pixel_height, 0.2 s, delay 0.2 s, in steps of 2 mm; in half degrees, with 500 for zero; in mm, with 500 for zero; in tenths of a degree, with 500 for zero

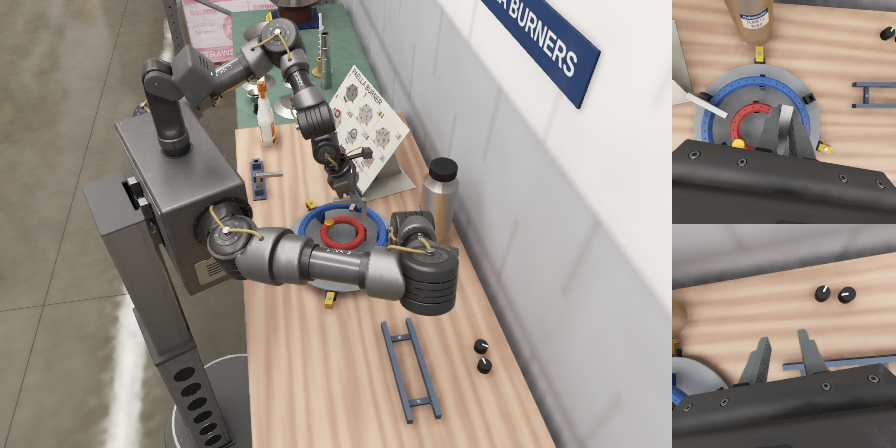R 251 1070 823, 48 87 13, 26 0 -97, 36. L 55 996 1076, 44 90 -2, -4 0 -100, 13. Base. Camera 2138, -1 71 70, 100 1 0

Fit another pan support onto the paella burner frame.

R438288534 L370218557499539500487 B500500500
